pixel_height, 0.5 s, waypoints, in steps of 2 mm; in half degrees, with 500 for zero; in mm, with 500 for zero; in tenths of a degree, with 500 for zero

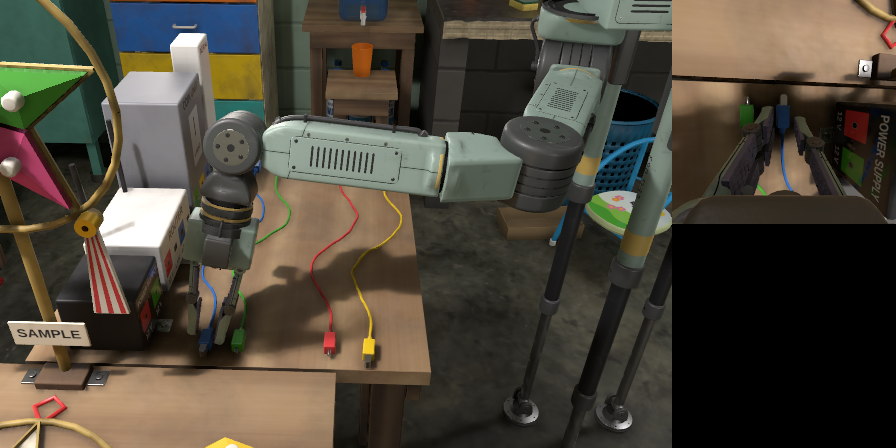R -166 560 610, -20 95 -24, -98 -21 2, 24. Base. Camera 1387, 0 55 83, 100 0 0

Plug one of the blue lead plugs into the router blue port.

R208321413499500500476 B500500500
